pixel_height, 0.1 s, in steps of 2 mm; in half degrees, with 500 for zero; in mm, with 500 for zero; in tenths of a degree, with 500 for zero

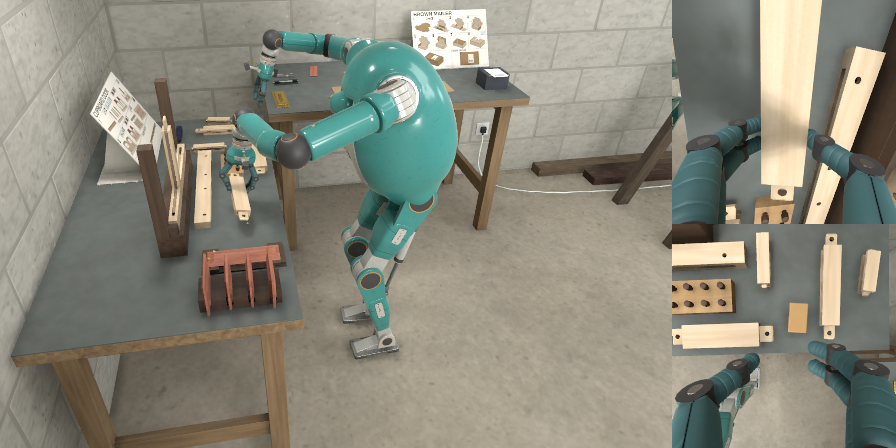R -290 763 1945, -27 96 -6, -21 0 98, 52, tips 0 -35 145, 12 34 146, -12 34 147. L -307 869 1458, -17 98 -4, -95 -18 -26, 39, tips 0 28 144, 12 -28 146, -12 -28 146. Base. Camera 1703, 1 57 82, 100 -1 0

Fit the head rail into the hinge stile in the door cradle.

R258099470500500500501t500499500i500501500m500500500 L232185425492519516485t500473490i500523493m500523493
